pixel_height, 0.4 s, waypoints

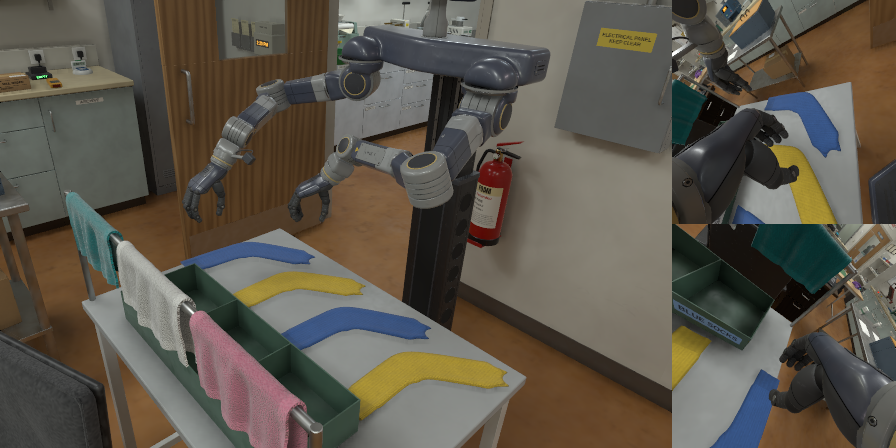R -325 618 1215, 0 100 0, -77 0 -63, 46, tips 15 16 124, 21 77 125, 4 77 125, -12 78 122, -27 80 109. L -47 621 1232, 1 100 0, 97 -1 -23, 46, tips 15 -16 124, 21 -77 125, 4 -78 126, -12 -78 122, -27 -80 109. Base. Camera 794, 2 46 89, 100 -4 0

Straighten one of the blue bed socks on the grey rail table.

R202239085500500500499t500500500i500500500m500500500r500499500 L296235084500508500499t500500500i500500500m500500499r500500500 B500500500
